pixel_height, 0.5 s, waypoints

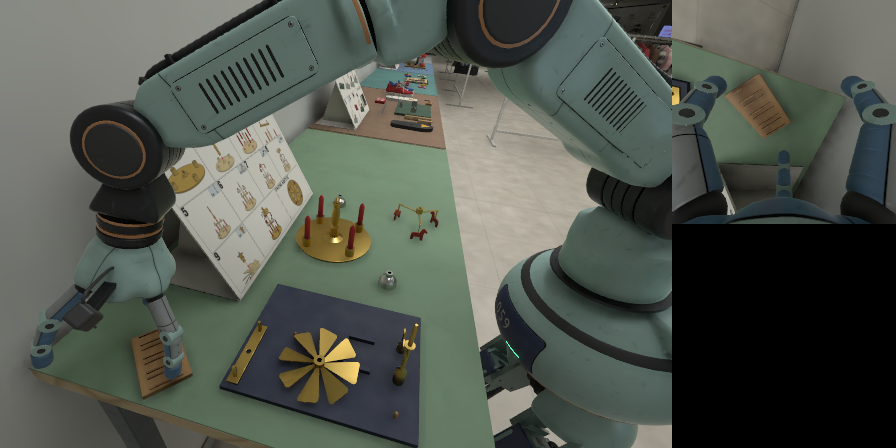R -236 355 252, -22 96 -16, -90 -13 41, 135, tips 0 -76 147, 65 38 146, -65 38 147. Base. Camera 423, 4 55 84, 100 -8 0

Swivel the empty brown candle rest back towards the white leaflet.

R132357026500501500501i500500500m500500500 B500500500
